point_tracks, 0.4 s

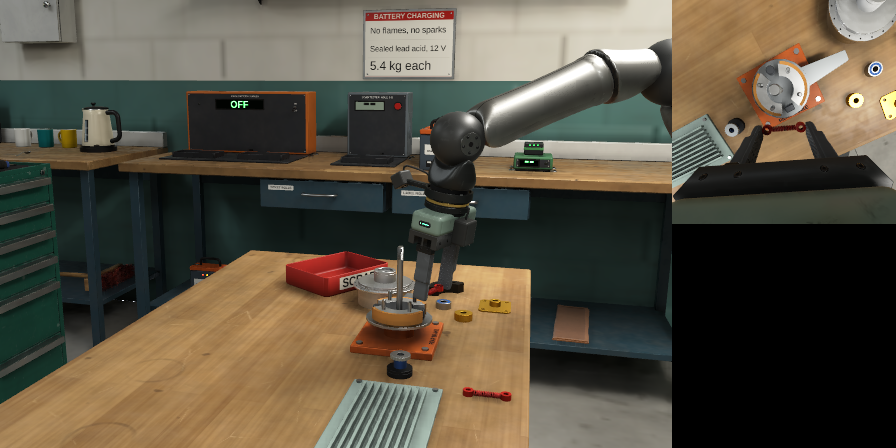R 146 93 1050, -11 95 29, 61 -16 77, 61. Camera 406, 0 -98 -21
0: (445.0, 208.2, 1.016)
1: (418.4, 291.1, 1.019)
2: (445.6, 278.8, 1.081)

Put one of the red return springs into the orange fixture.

0: (427.6, 205.6, 1.049)
1: (410.6, 287.5, 1.044)
2: (418.6, 275.0, 1.111)
